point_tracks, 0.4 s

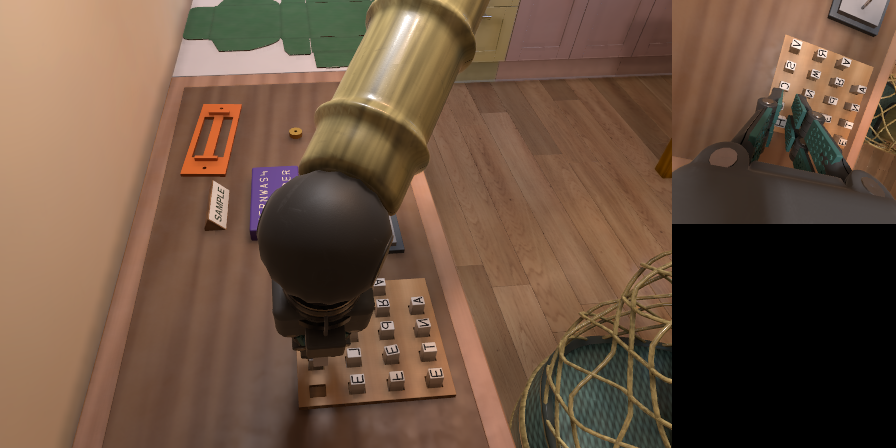R -18 111 547, -5 44 89, 99 -6 8, 15. Camera 555, 1 -71 -70
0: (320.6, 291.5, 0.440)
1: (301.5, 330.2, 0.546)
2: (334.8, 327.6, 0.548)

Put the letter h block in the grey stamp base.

0: (335.7, 217.0, 0.499)
1: (318.8, 263.9, 0.606)
2: (344.6, 262.1, 0.608)
